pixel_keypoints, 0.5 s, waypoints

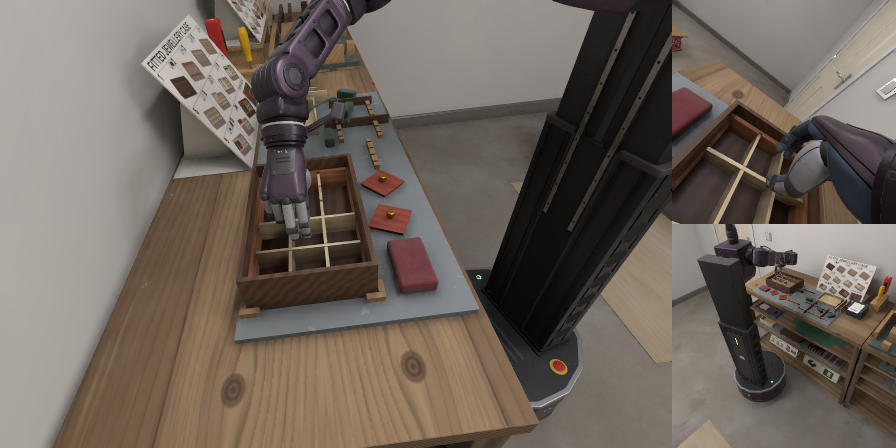R -48 -1 521, 12 75 65, -5 65 -75, 29, tips 12 19 104, 19 60 105, 5 60 105, -8 34 56, -18 33 50. Base. Camera 1319, -7 -73 -68

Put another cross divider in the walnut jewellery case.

R450393502469483501465514501t500500500i500500501m500500500r500500500l500500500 B470411569
